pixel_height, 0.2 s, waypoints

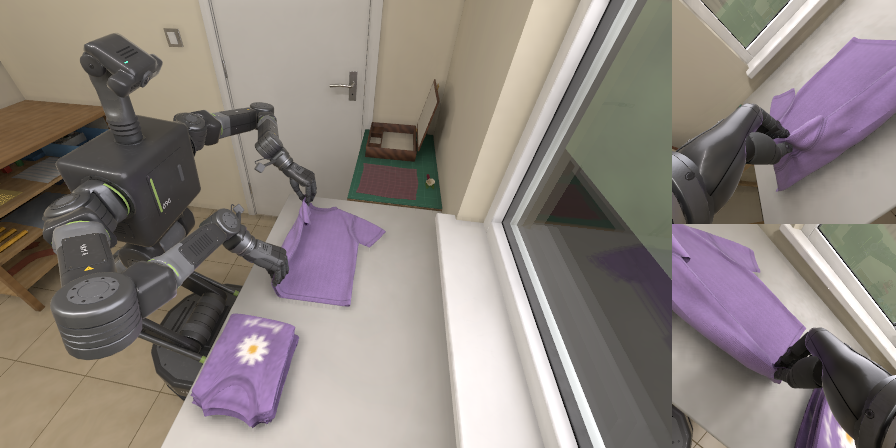R -165 674 549, 0 100 0, 100 0 5, 0, tips 15 40 126, 22 53 126, 4 50 125, -13 47 122, -28 49 110. L -102 648 858, 11 99 -5, -93 12 35, 0, tips 16 -45 124, 23 -56 127, 3 -52 127, -13 -47 122, -28 -48 109. Base. Camera 749, 1 66 75, 100 -1 0

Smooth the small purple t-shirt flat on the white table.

R275272087500498500500t507548470i497472486m501488493r500501500l500500500 L303198110503499507501t506458472i496530485m503518490r500500500l500500500 B500500500
